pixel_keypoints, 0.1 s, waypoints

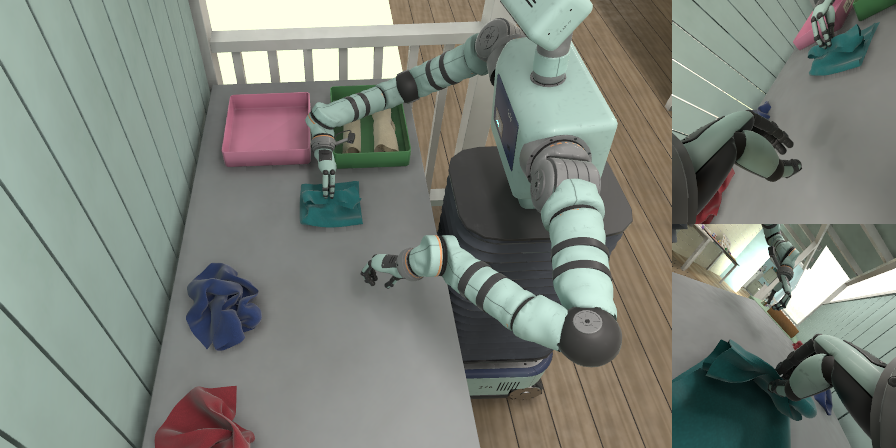R -16 -79 1389, 3 93 37, 2 37 -93, 2, tips 13 28 105, 18 43 106, 3 43 106. L 98 125 1155, -6 62 78, 91 35 -20, 18, tips 13 -24 104, 18 -54 105, 4 -55 105. Base. Camera 1067, -2 -65 -76

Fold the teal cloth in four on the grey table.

R491388510493453506493456511t500504499i500498499m500499498 L551536500553590500535578501t500500500i500500500m500500500 B500500500
